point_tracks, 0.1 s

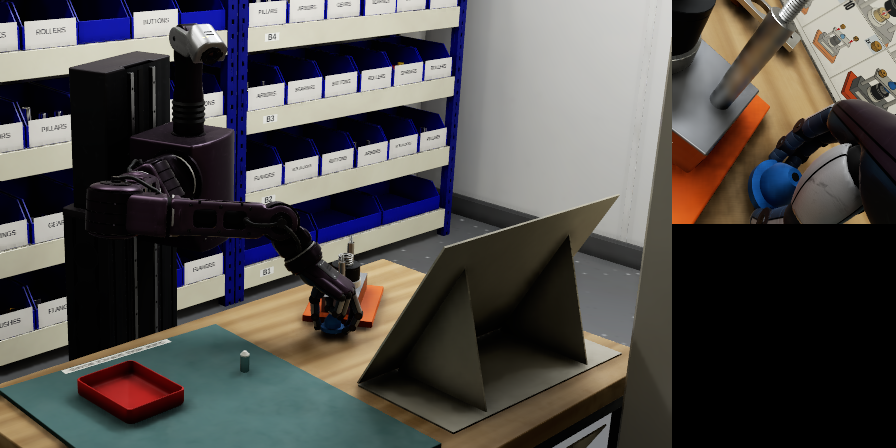R -3 168 1864, -4 95 31, 99 9 -14, 34, tips 12 13 105, 20 59 106, 6 60 105, -8 34 48, -18 34 43. Base. Camera 759, 4 -95 -31
0: (336.4, 256.2, 1.827)
1: (317.4, 322.2, 1.868)
2: (349.3, 325.6, 1.860)
3: (0.012, 0.013, 0.105)
4: (0.020, 0.059, 0.106)
5: (0.006, 0.060, 0.105)
6: (-0.008, 0.034, 0.048)
7: (-0.018, 0.034, 0.043)
base: (0.000, 0.000, 0.000)

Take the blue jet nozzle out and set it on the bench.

0: (336.6, 258.1, 1.827)
1: (322.1, 324.6, 1.868)
2: (345.2, 327.0, 1.862)
3: (0.013, 0.026, 0.103)
4: (0.019, 0.052, 0.104)
5: (0.005, 0.053, 0.103)
6: (-0.008, 0.034, 0.047)
7: (-0.017, 0.034, 0.043)
